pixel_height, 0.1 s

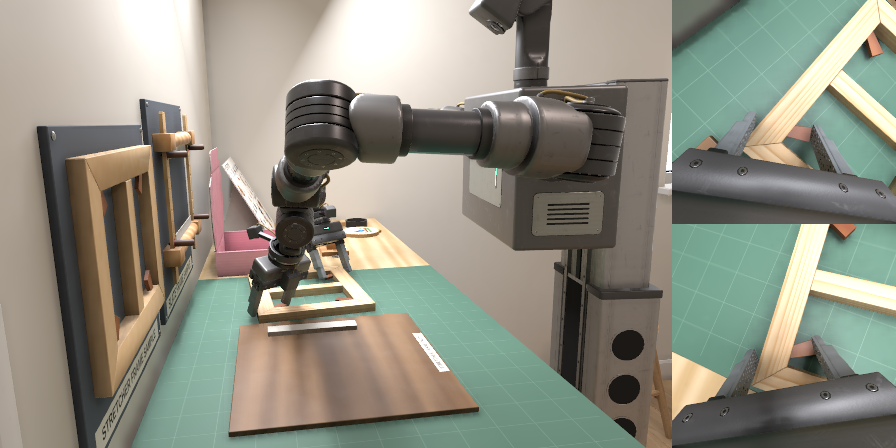R -12 369 1271, 31 88 -35, -74 -1 -67, 73. L -146 367 1034, -31 88 35, 74 0 67, 73. Base. Camera 388, 0 19 98, 100 3 0

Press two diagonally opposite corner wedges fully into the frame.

R334271017500498499481 L268305018500498500482 B500500500
